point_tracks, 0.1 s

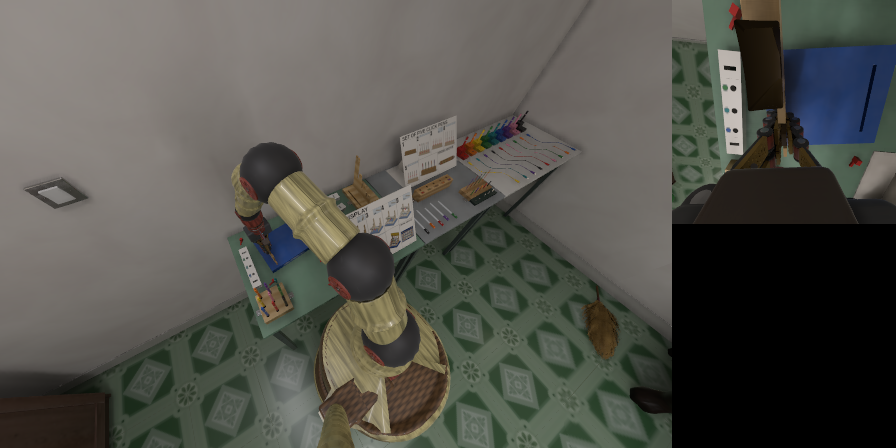R -309 107 1003, -2 57 82, 78 -51 36, 5. Camera 969, 0 -57 -82
0: (258.9, 232.5, 0.905)
1: (263.5, 248.4, 0.999)
2: (268.4, 245.3, 1.008)

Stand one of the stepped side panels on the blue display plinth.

0: (259.0, 233.0, 0.908)
1: (264.1, 248.4, 1.003)
2: (268.1, 246.0, 1.010)
